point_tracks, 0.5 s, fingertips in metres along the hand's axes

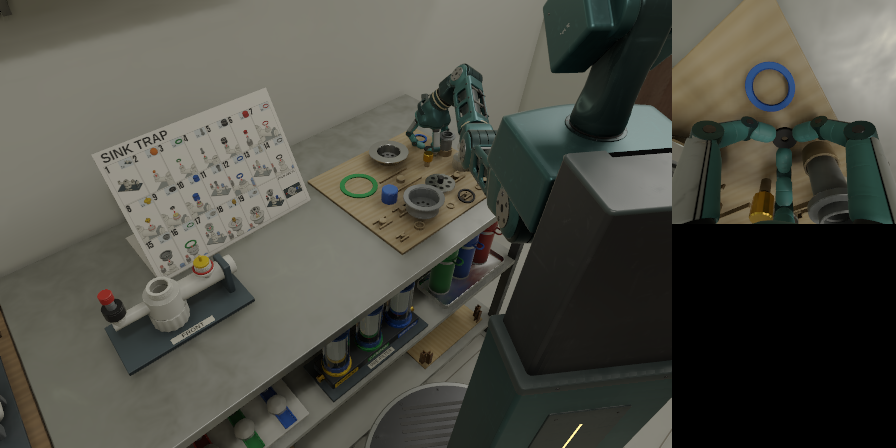R 271 -217 1372, 2 73 68, 92 26 -30, 22, tips 0 -19 136, 17 10 136, -17 10 136. Base. Camera 783, -2 -73 -68
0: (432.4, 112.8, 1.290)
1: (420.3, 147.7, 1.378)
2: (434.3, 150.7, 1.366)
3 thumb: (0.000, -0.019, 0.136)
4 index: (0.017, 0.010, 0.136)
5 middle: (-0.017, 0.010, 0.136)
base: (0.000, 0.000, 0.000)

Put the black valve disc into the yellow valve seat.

0: (433.1, 107.7, 1.280)
1: (423.4, 143.8, 1.365)
2: (432.5, 145.7, 1.357)
3 thumb: (0.000, -0.018, 0.135)
4 index: (0.013, 0.008, 0.134)
5 middle: (-0.013, 0.008, 0.134)
